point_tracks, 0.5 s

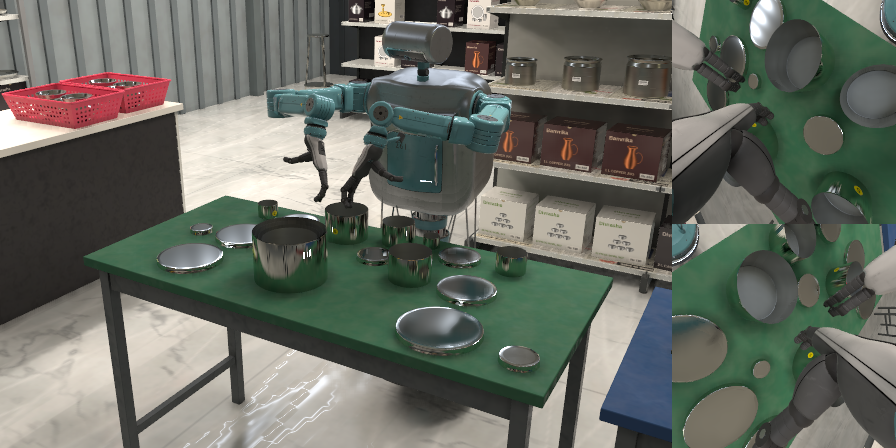R -106 -120 2061, -66 70 29, 58 71 -39, 96, tips 15 -37 106, 21 129 107, 4 130 108. L 108 -74 1938, 32 91 -27, 82 -41 -41, 96, tips 15 37 106, 21 -130 107, 4 -130 108. Base. Camera 803, -1 -93 -36
0: (325.3, 151.2, 2.026)
1: (286.9, 167.7, 2.083)
2: (309.6, 195.4, 2.038)
3: (0.015, -0.037, 0.106)
4: (0.021, 0.129, 0.107)
5: (0.004, 0.130, 0.108)
10: (360.1, 156.7, 1.970)
11: (392.8, 186.6, 1.914)
12: (356.9, 204.7, 1.962)
13: (0.015, 0.037, 0.106)
14: (0.021, -0.130, 0.107)
15: (0.004, -0.130, 0.108)
base: (0.000, 0.000, 0.000)

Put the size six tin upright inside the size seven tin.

0: (339.0, 151.6, 2.109)
1: (301.9, 167.4, 2.167)
2: (324.1, 194.1, 2.122)
10: (371.4, 156.8, 2.055)
11: (403.2, 185.4, 1.999)
12: (368.7, 202.9, 2.047)
14: (0.021, -0.129, 0.107)
